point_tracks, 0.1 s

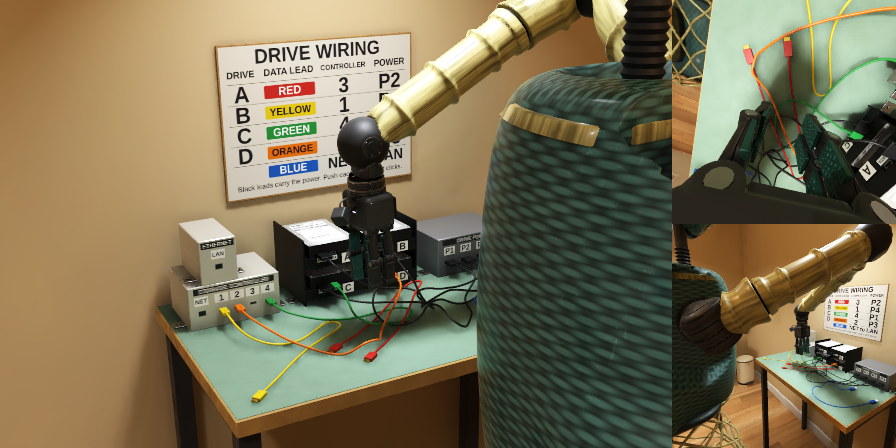R 64 83 1406, 8 94 33, -53 -24 82, 42. Base. Camera 619, -3 -95 -30
0: (367.0, 205.6, 1.366)
1: (382.0, 275.8, 1.380)
2: (362.0, 265.6, 1.431)
base: (0.000, 0.000, 0.000)

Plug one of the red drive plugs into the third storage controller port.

0: (345.6, 231.4, 1.345)
1: (363.4, 301.1, 1.365)
2: (337.0, 292.2, 1.406)
